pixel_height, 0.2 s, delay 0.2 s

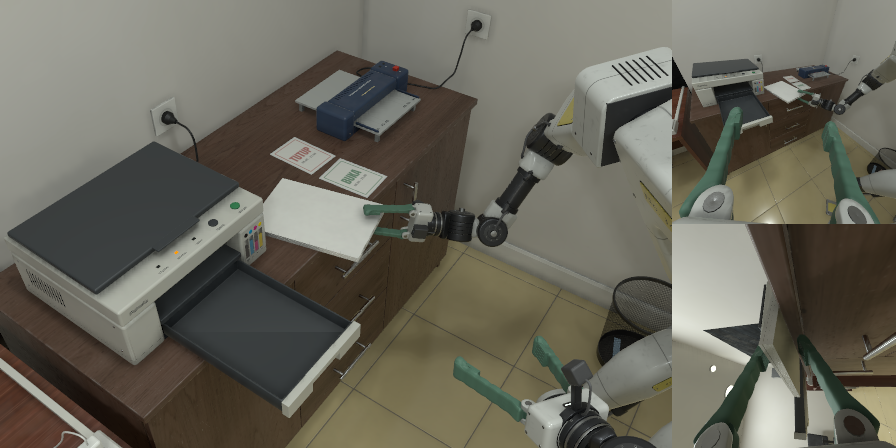R 92 1109 1247, -98 -16 -9, -16 99 -2, 43. L 250 785 578, -38 28 88, 92 11 37, 124. Camera 1115, 1 67 74, 100 -1 0

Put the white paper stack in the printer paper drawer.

R366218006500500499460 L501358331
